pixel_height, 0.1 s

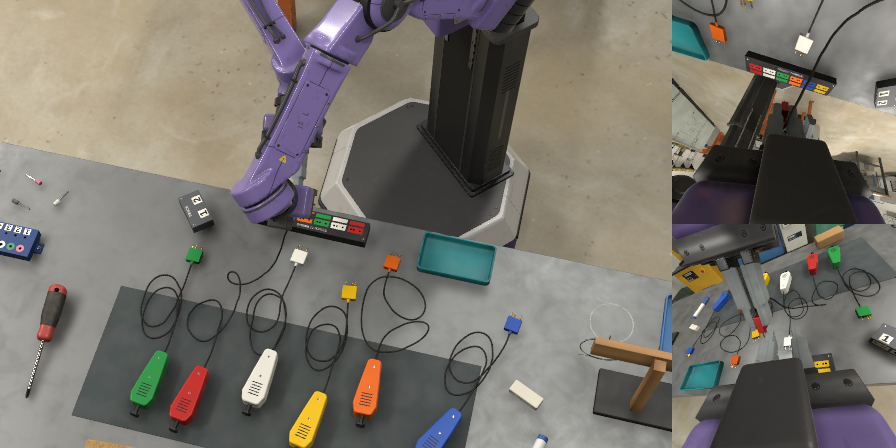R -116 1629 994, -8 41 -91, -97 19 17, 23. L -95 1610 947, 22 88 41, -96 13 23, 9. Camera 1755, -2 87 49, 100 2 0

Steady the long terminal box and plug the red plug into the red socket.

R272171125514517464488 L324201139495549515491
